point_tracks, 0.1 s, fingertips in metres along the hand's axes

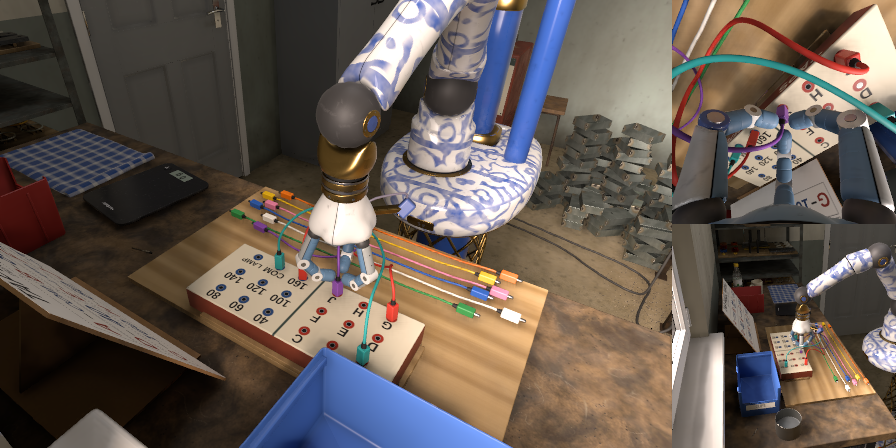R 6 80 643, -3 82 57, -29 54 -79, 14, tips 0 -16 132, 13 7 132, -12 7 132. Base. Camera 521, 3 -82 -58
0: (342.3, 209.5, 0.574)
1: (341.9, 269.9, 0.656)
2: (335.5, 284.5, 0.630)
3 thumb: (0.000, -0.016, 0.132)
4 index: (0.013, 0.007, 0.132)
5 middle: (-0.012, 0.007, 0.132)
base: (0.000, 0.000, 0.000)

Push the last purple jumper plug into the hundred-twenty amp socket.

0: (344.3, 197.5, 0.562)
1: (343.8, 259.8, 0.646)
2: (336.6, 275.9, 0.616)
3 thumb: (0.000, -0.017, 0.133)
4 index: (0.014, 0.008, 0.132)
5 middle: (-0.015, 0.009, 0.133)
